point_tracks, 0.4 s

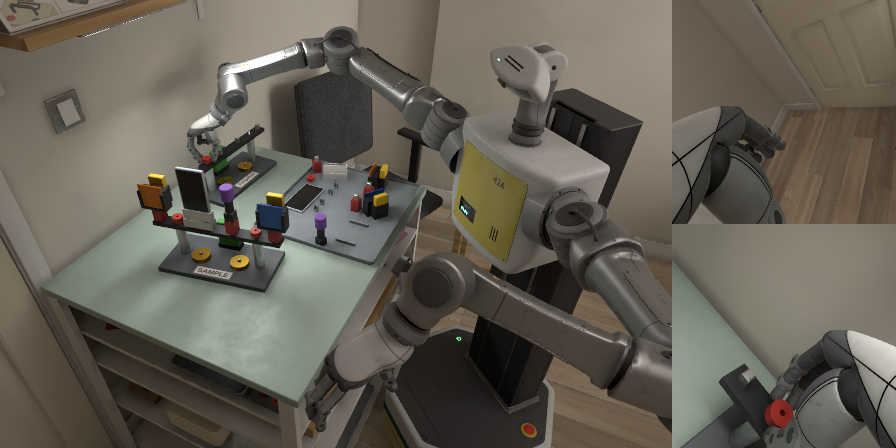R -394 -203 1468, 1 79 62, -99 -8 12, 25, tips 15 30 134, 26 70 135, 6 71 136, -11 43 71. L 26 254 718, 0 79 61, 93 -23 30, 104, tips 9 10 133, 25 -112 135, 6 -113 135, -11 -113 131. Base. Camera 872, 0 -79 -61
0: (198.4, 120.2, 1.394)
1: (212.8, 156.9, 1.465)
2: (198.8, 155.9, 1.471)
3: (0.015, 0.030, 0.134)
4: (0.026, 0.070, 0.135)
5: (0.006, 0.071, 0.136)
6: (-0.011, 0.043, 0.071)
10: (354.6, 341.5, 0.645)
11: (389.8, 379.8, 0.736)
12: (313.7, 407.6, 0.700)
13: (0.009, 0.010, 0.133)
14: (0.025, -0.112, 0.135)
15: (0.006, -0.113, 0.135)
16: (-0.011, -0.113, 0.131)
base: (0.000, 0.000, 0.000)

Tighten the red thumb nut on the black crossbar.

0: (198.5, 120.0, 1.395)
1: (209.2, 156.5, 1.467)
2: (201.6, 156.2, 1.468)
3: (0.019, 0.065, 0.120)
4: (0.023, 0.053, 0.129)
5: (0.006, 0.054, 0.128)
6: (-0.011, 0.044, 0.069)
10: (354.3, 341.9, 0.645)
11: (389.6, 380.2, 0.736)
12: (313.5, 408.1, 0.699)
